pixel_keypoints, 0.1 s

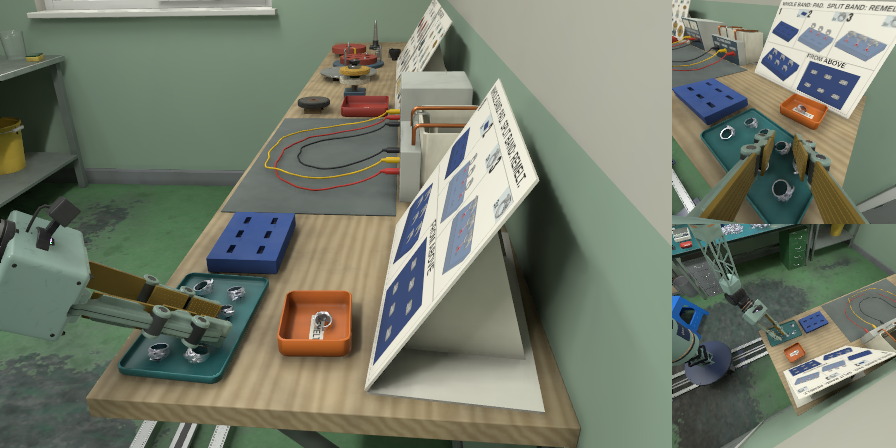R -166 121 698, 75 34 57, 44 39 -81, 37. Base. Camera 1295, -2 -90 -44

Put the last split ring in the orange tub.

R275603500364628492373654509
